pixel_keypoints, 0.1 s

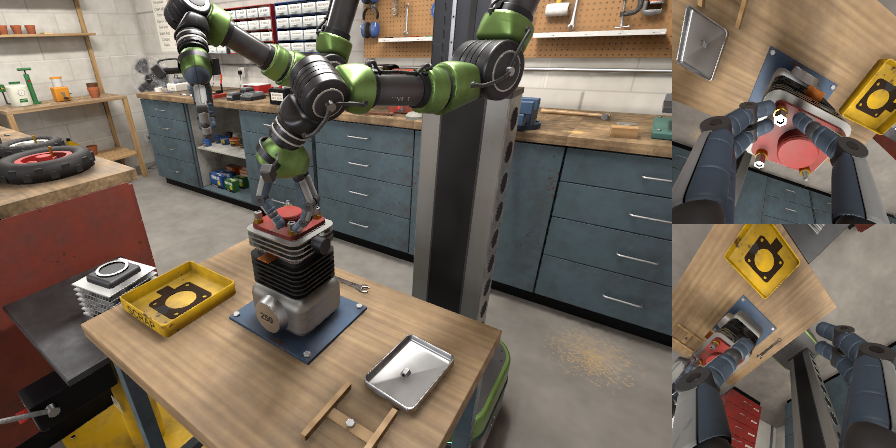R -275 -208 826, 4 90 44, -28 -41 87, 70, tips 0 -45 145, 12 43 147, -12 43 146. L -84 -5 691, 4 90 43, -96 -7 26, 19, tips 0 18 145, 12 -18 146, -12 -18 146. Base. Camera 549, -4 -90 -44

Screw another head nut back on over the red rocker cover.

R360263500371361496371348503t500500500i500500500m500500500 L446396499439494496464494503t500499500i500500500m500500500 B500500500
